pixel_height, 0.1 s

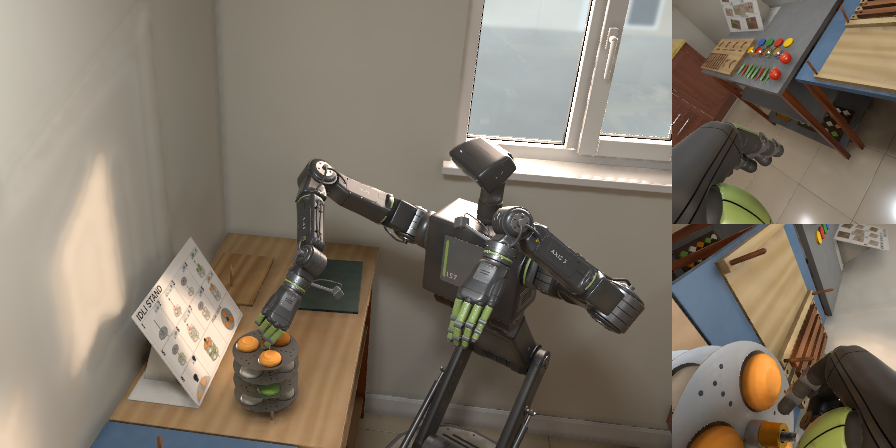R -139 998 1333, -50 86 8, -15 1 -99, 20, tips 15 22 124, 15 71 125, 7 43 74, -10 40 66, -22 40 58. L 290 772 1095, 0 100 0, 63 0 78, 96, tips 15 12 123, 21 -106 124, 4 -106 125, -13 -107 122, -28 -104 102. Base. Camera 1194, 1 45 89, 100 -3 0

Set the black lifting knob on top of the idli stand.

R266338197500500500501t500500500i500500500m500500501r500499499l501500501 L467323422 B500500500
